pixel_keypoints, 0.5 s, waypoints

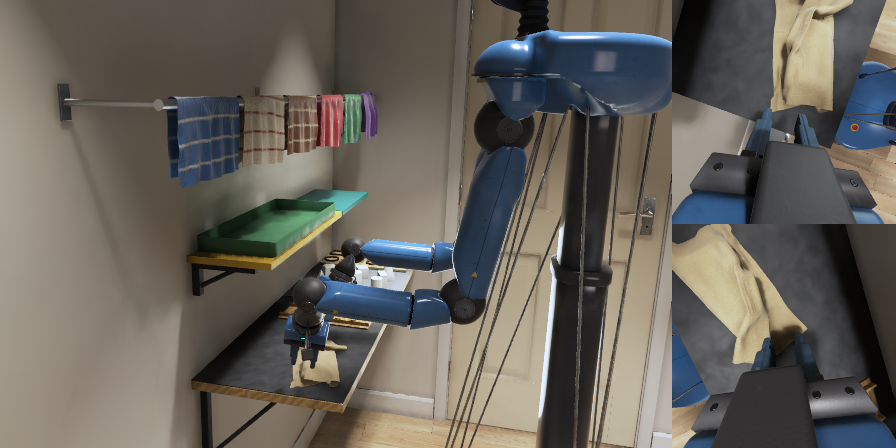R -49 272 1663, -45 89 -6, -84 -40 35, 30. L -76 321 1421, -9 76 64, 98 17 -6, 35. Base. Camera 1468, 2 -98 -22

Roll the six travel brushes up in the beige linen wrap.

R475602508464666496453658508 L462681515466713530446716520 B500500500
